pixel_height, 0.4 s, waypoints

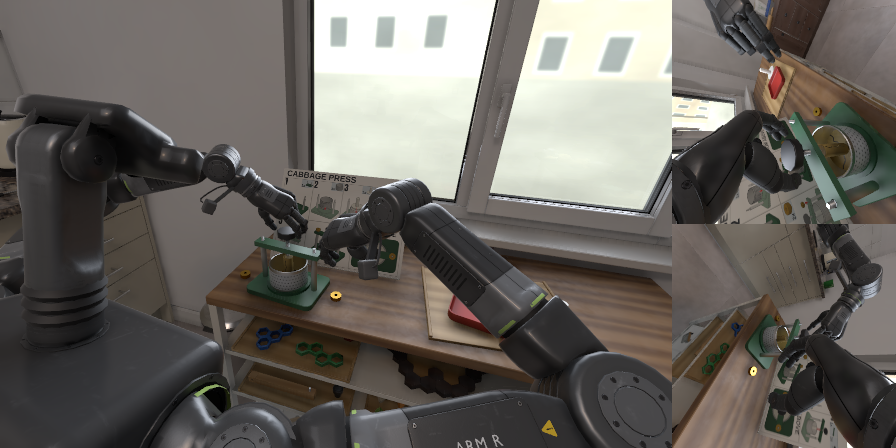R 35 338 533, 20 86 46, -92 0 40, 48, tips 15 15 124, 24 78 125, 6 79 126, -10 40 66, -21 39 59. L -117 352 701, 19 87 46, -92 0 39, 62, tips 15 -8 124, 24 -85 125, 7 -85 125, -10 -40 66, -21 -39 60. Base. Camera 539, 1 43 90, 100 -3 0

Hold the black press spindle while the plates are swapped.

R347261202501499499501t500500500i500500500m500500500r500500500l500500500 L285231181500500500499t500500500i500500500m500500500r500500500l500500500 B500500500
